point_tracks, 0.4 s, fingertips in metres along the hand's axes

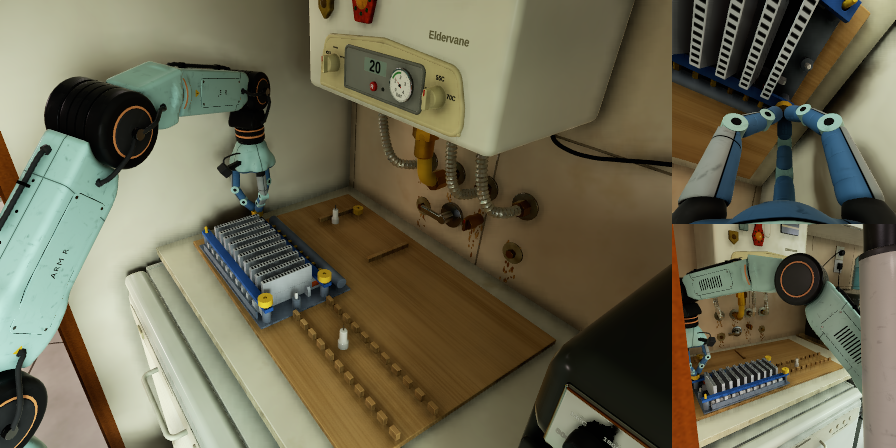R -177 -45 1015, -1 86 50, -54 -43 73, 4, tips 0 -11 147, 9 4 146, -8 5 146. Base. Camera 580, 1 -85 -53
0: (250.9, 152.1, 0.955)
1: (257.8, 205.0, 1.006)
2: (253.3, 200.7, 1.024)
3 thumb: (0.000, -0.011, 0.147)
4 index: (0.009, 0.004, 0.146)
5 middle: (-0.008, 0.005, 0.146)
base: (0.000, 0.000, 0.000)

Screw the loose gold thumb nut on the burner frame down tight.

0: (251.1, 154.5, 0.959)
1: (253.6, 207.8, 1.007)
2: (257.8, 202.5, 1.030)
3 thumb: (0.000, -0.012, 0.147)
4 index: (0.009, 0.006, 0.146)
5 middle: (-0.010, 0.005, 0.147)
base: (0.000, 0.000, -0.001)
